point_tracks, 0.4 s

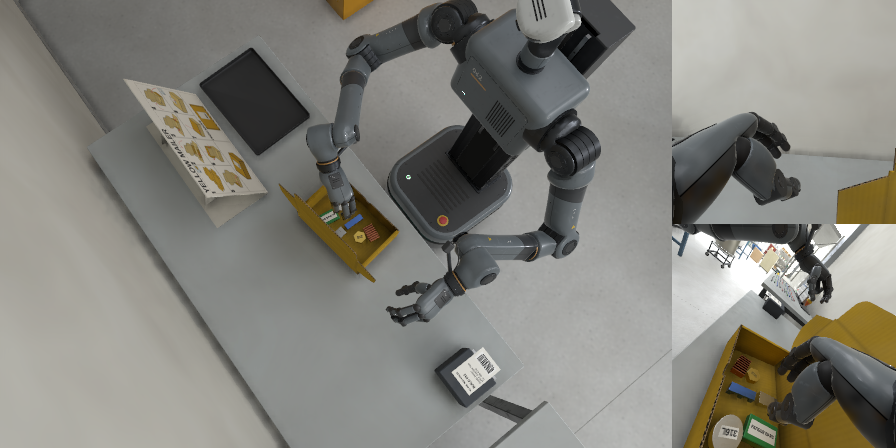R 20 -57 1431, 1 44 90, 39 83 -41, 41, tips 17 18 124, 26 75 125, 6 75 124, -13 40 67. L 153 195 1248, -73 14 67, 39 -72 57, 40, tips 17 -19 123, 26 -75 125, 6 -75 125, -13 -40 67. Base. Camera 1511, 0 -22 -97
0: (342.3, 181.8, 1.323)
1: (338.0, 194.8, 1.443)
2: (346.3, 211.9, 1.418)
3: (0.017, 0.018, 0.124)
4: (0.026, 0.075, 0.125)
5: (0.006, 0.075, 0.124)
6: (-0.013, 0.040, 0.067)
10: (437.8, 299.2, 1.167)
11: (399.9, 291.4, 1.265)
12: (392.3, 310.9, 1.230)
13: (0.017, -0.019, 0.123)
14: (0.026, -0.075, 0.125)
15: (0.006, -0.075, 0.125)
16: (-0.013, -0.040, 0.067)
base: (0.000, 0.000, 0.000)

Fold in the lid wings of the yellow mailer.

0: (332.6, 161.4, 1.322)
1: (335.5, 179.7, 1.440)
2: (338.0, 196.6, 1.407)
5: (0.006, 0.076, 0.124)
10: (435.7, 299.7, 1.191)
11: (393.3, 292.7, 1.274)
12: (391.1, 315.4, 1.246)
13: (0.017, -0.018, 0.124)
15: (0.006, -0.075, 0.124)
